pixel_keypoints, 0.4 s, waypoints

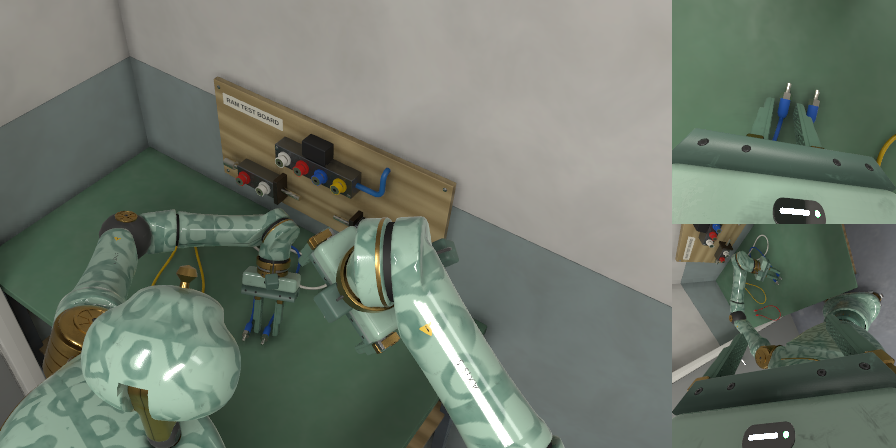R 1 89 793, -24 27 93, 55 83 -10, 110. L -143 214 1418, -12 96 26, -98 -15 13, 28. Base. Camera 1943, 2 -71 -70

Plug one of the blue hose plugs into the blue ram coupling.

R528583498469543499530684498 L435575498423656496436659498 B500500500
